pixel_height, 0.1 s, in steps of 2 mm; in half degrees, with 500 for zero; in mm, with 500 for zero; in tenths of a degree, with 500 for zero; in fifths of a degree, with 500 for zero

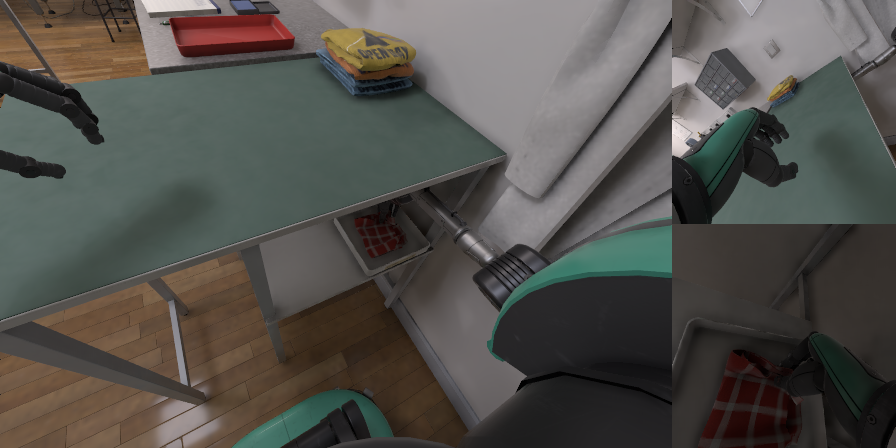R 203 650 544, 1 98 -18, -2 18 98, 1, tips 14 36 126, 20 52 126, 4 53 126, -12 47 121, -27 49 110. L -283 219 255, 29 90 33, -60 44 -67, 40, tips 15 -19 124, 21 -74 125, 4 -74 125, -13 -75 121, -28 -76 110. Base. Head -28 42. Camera 1222, 7 79 61, 100 -9 0

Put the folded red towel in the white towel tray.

R380217284501499500499t505534485i500482492m500491495r500498499l500500500 L069149502500500500501t500500500i500500500m500500500r500500500l500500500 B500500500
